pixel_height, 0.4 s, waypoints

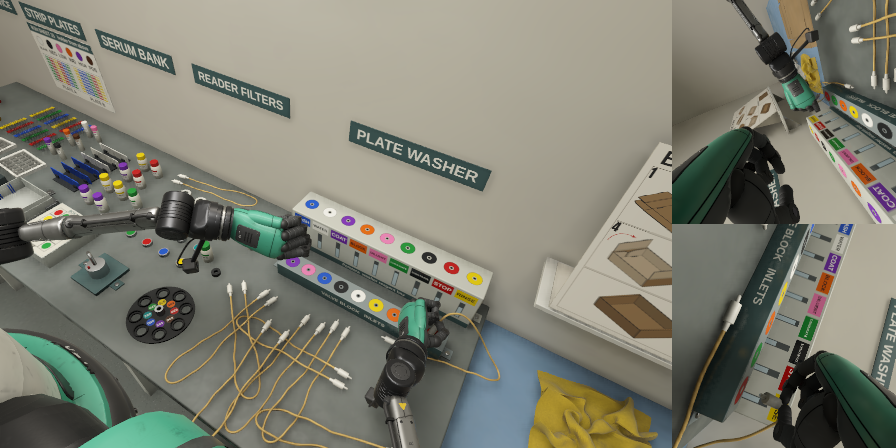R 257 661 402, 88 34 35, -35 -4 93, 0, tips 16 38 107, 20 52 109, 6 45 63, -10 43 56, -22 42 51. L -29 513 491, 67 33 66, -71 1 71, 6, tips 17 -32 106, 18 -62 108, 6 -44 74, -10 -40 66, -21 -39 59. Base. Camera 754, 5 70 71, 100 -7 0

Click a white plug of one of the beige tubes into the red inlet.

R447317080506499502500t503509495i501491494m500500500r500500500l500500500 L301231240t500500500i500500500m499500500r500500500l500500500 B500500500
